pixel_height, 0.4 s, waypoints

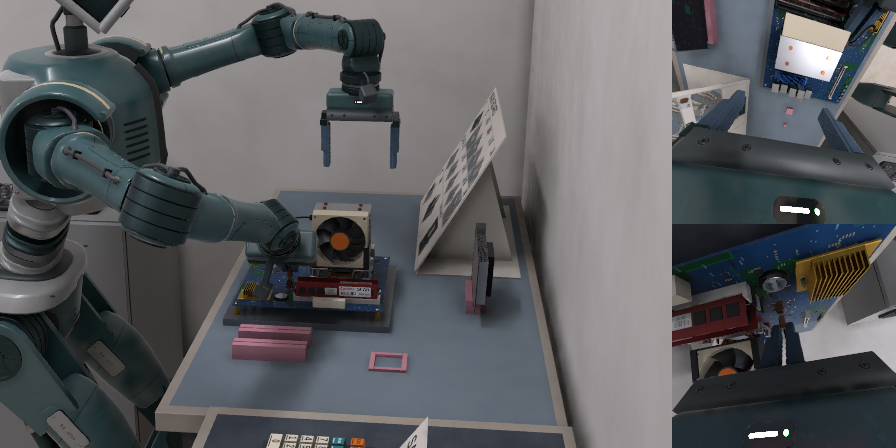R -76 637 1613, 8 62 78, -99 0 10, 7. L 43 480 1704, 0 100 0, -99 0 10, 103. Base. Camera 708, 0 33 94, 100 0 0

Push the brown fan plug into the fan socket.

R289268062500500500493 L359159229 B500500500
